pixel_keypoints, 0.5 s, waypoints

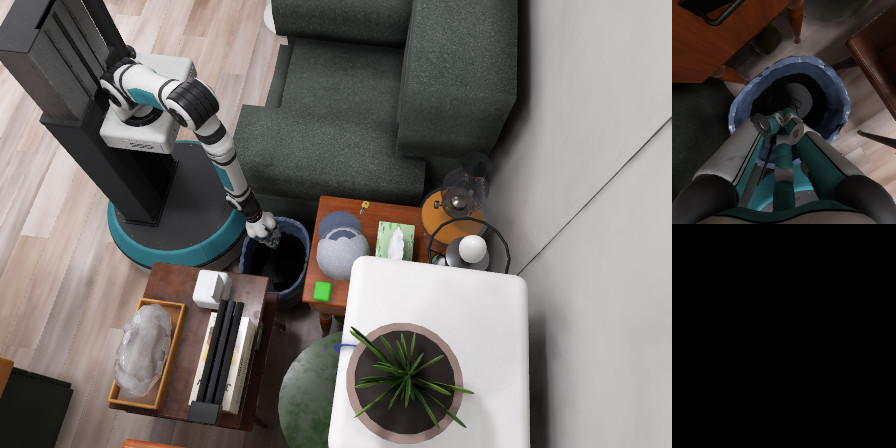R -216 64 1761, 32 60 74, -93 3 38, 0, tips 0 -7 148, 8 -4 151, 6 6 151, -3 4 150, -9 -5 147. Camera 2089, 0 -42 -91

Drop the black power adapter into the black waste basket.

R426510534449539529430539539t500530478i456515464m472463465r526465465l534513469
